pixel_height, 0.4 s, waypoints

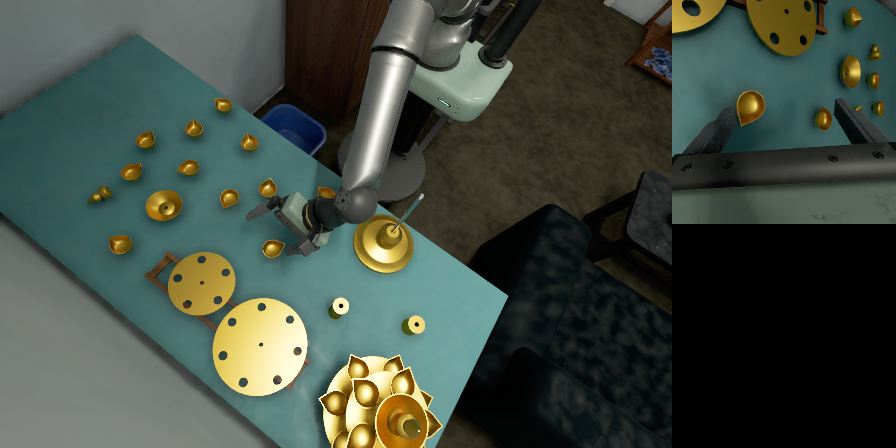R -33 707 270, -66 75 -1, -69 -60 41, 110. Camera 808, 13 91 39, 99 -15 0

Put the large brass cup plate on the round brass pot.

R273260097514440528500
